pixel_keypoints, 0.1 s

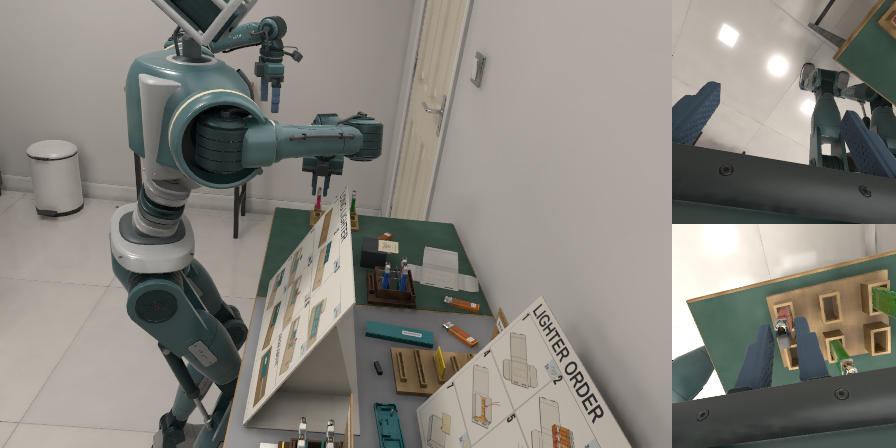R -47 -95 1537, -11 79 61, 99 10 6, 20. L -196 -357 1577, -11 88 46, 36 46 -81, 110. Base. Camera 708, 11 -88 -46

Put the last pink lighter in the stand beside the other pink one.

R487399502476452502490454502 L435256500 B500500500
